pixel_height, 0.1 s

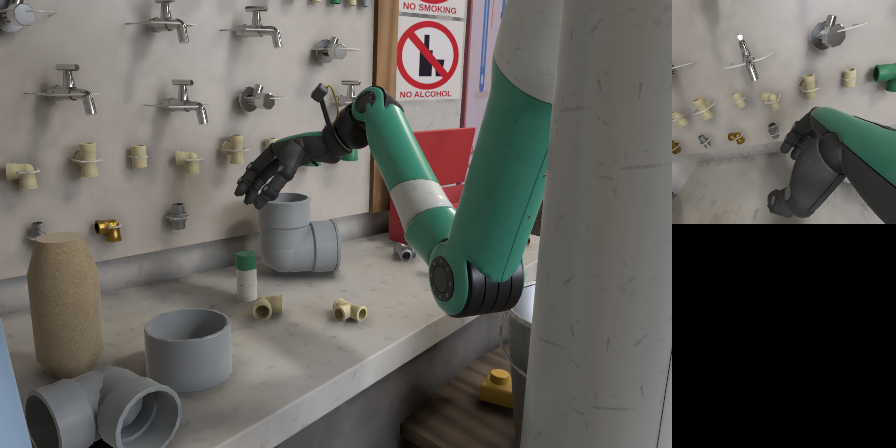R -145 222 1109, -63 71 -32, -45 0 89, 62, tips 21 17 153, 30 100 155, 6 99 154. Camera 428, 0 24 97, 100 -1 0

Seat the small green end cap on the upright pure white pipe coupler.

R253193207499499500500t500500500i500500500m500500500
